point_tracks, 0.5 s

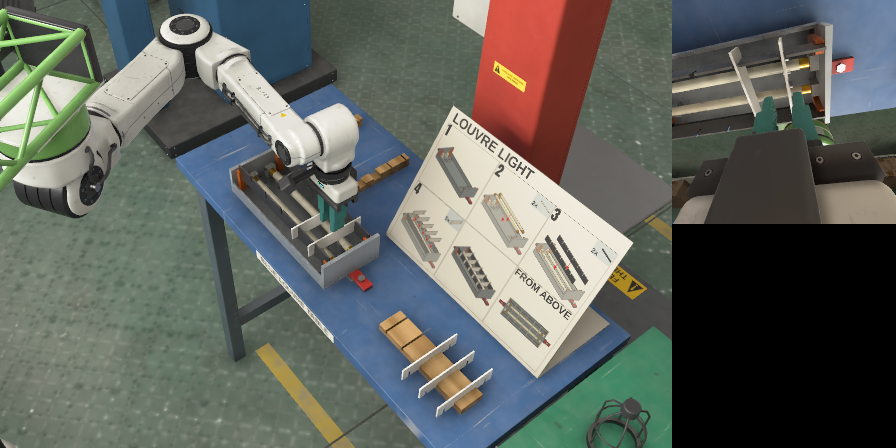R -7 -10 1530, 0 67 75, 60 60 -53, 22. Base. Camera 2061, -1 -66 -75
0: (331.1, 172.9, 1.440)
1: (324.5, 211.3, 1.541)
2: (337.7, 224.5, 1.518)
base: (0.000, 0.000, 0.000)

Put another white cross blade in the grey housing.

0: (372.8, 215.0, 1.371)
1: (363.1, 252.4, 1.472)
2: (377.5, 266.8, 1.450)
